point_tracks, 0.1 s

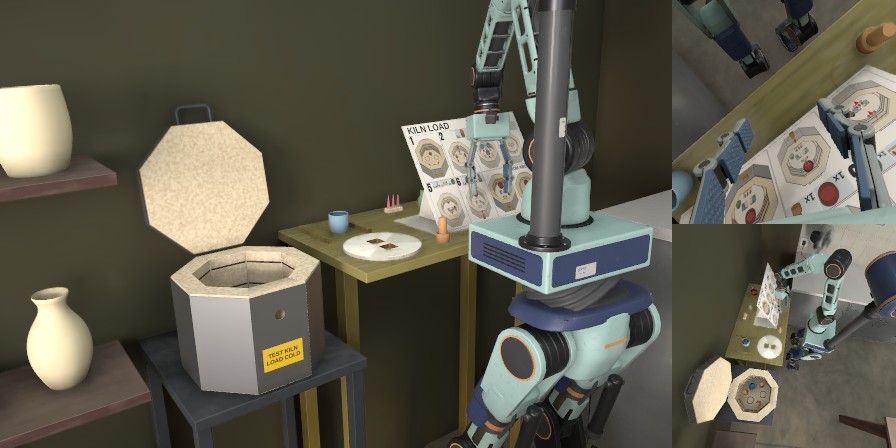R 393 -95 1484, 6 100 6, -99 7 -12, 78. Base. Camera 1370, -5 -96 -28
0: (487.2, 138.4, 1.477)
1: (507.6, 184.7, 1.490)
2: (470.7, 186.9, 1.478)
base: (0.000, 0.000, 0.000)

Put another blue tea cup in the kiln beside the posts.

0: (502.7, 136.2, 1.502)
1: (523.4, 181.6, 1.512)
2: (486.7, 183.9, 1.502)
